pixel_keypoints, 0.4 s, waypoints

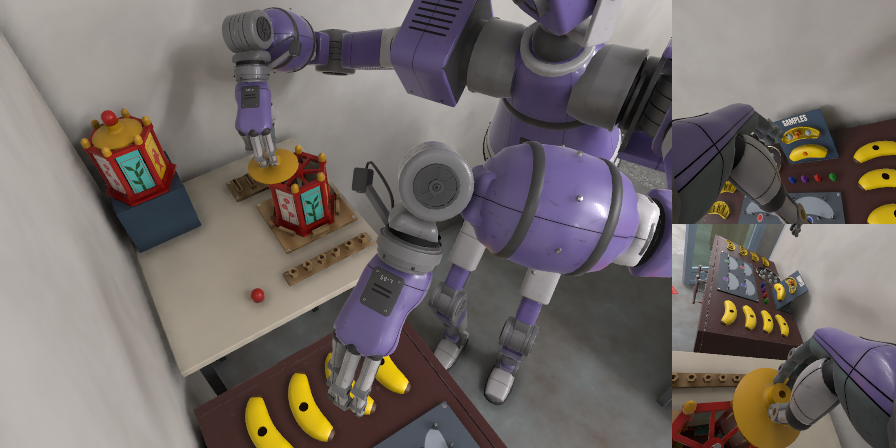R -126 -135 932, 11 67 74, -5 75 -66, 20, tips 15 28 124, 24 63 125, 6 63 125, -10 44 55. L 36 148 558, 8 66 75, 57 -64 51, 96, tips 15 12 123, 21 -106 124, 4 -106 125, -13 -107 122. Base. Camera 1632, -8 -66 -75

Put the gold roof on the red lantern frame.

R443301556456371546455383557t501515496i499492497m500495498r500500500 L526603500556634500502751499 B500500500
